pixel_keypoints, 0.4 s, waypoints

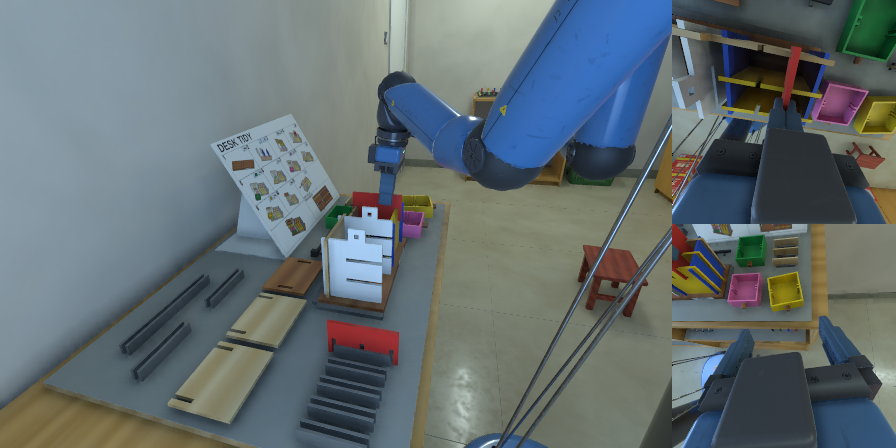R 394 -183 1006, -73 57 38, 13 -42 90, 94. L 110 -57 829, -5 90 44, 30 -41 86, 5. Base. Camera 1267, -4 -91 -42

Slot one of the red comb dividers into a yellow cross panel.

R686352500 L554383503548460500547464507 B500500500
